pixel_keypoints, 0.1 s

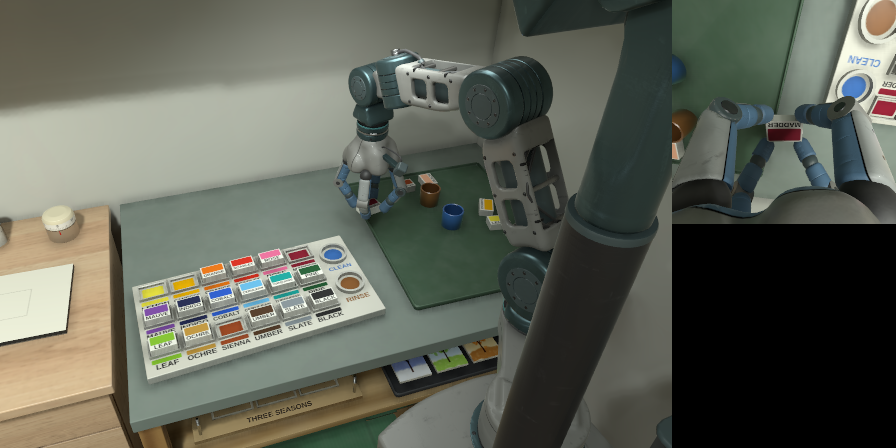R 68 -43 1173, 0 79 62, -97 -16 21, 42, tips 0 -30 157, 31 0 157, 0 31 157, -31 0 157. Base. Camera 774, 0 -79 -62

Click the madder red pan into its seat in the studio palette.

R506406478517485480495478479t500512495i483500493m500483493r518500492 B500500500
